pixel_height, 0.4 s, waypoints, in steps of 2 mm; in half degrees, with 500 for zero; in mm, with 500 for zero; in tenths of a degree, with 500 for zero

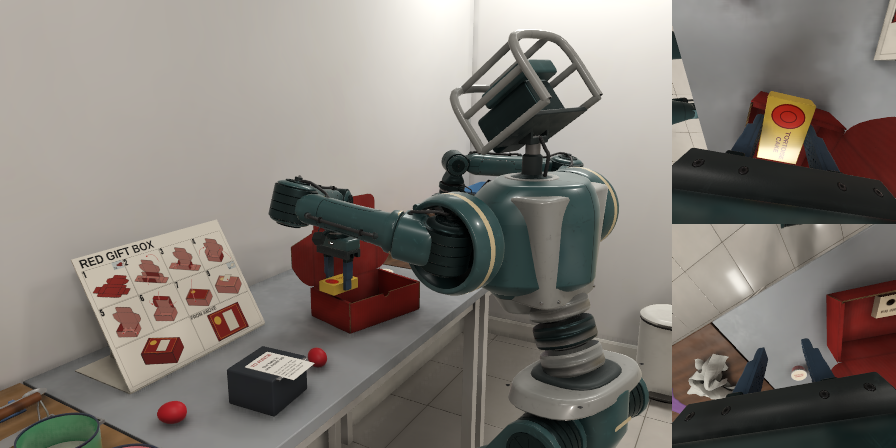R 296 424 1618, -9 99 11, -76 1 -65, 48. L -5 490 1426, -1 100 -1, -69 0 73, 53. Base. Camera 1390, -1 23 97, 100 2 0

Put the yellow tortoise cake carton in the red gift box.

R444234483 L380268451501509500497
